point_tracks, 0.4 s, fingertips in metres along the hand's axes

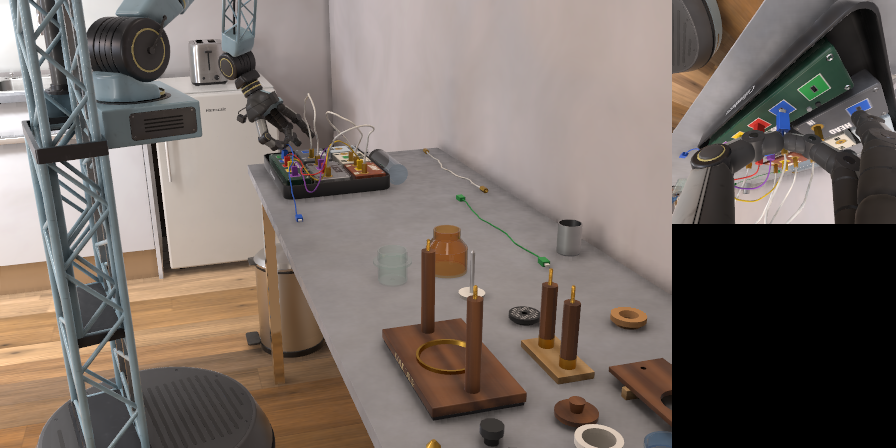R -150 -228 2177, 50 86 10, 52 -38 77, 0, tips 0 -12 159, 30 96 176, 0 7 162, -30 96 175. Base. Camera 599, -3 -94 -33
0: (263.4, 109.5, 2.165)
1: (282.1, 146.4, 2.169)
2: (285.9, 144.3, 2.185)
3 thumb: (0.000, -0.012, 0.159)
4 index: (0.030, 0.096, 0.176)
5 middle: (0.000, 0.007, 0.162)
6 ring: (-0.030, 0.096, 0.175)
base: (0.000, 0.000, 0.000)

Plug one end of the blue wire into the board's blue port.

0: (263.4, 108.7, 2.162)
1: (280.6, 146.5, 2.173)
2: (284.5, 144.3, 2.188)
3 thumb: (0.000, -0.004, 0.154)
4 index: (0.030, 0.095, 0.176)
5 middle: (0.000, -0.007, 0.153)
6 ring: (-0.030, 0.095, 0.176)
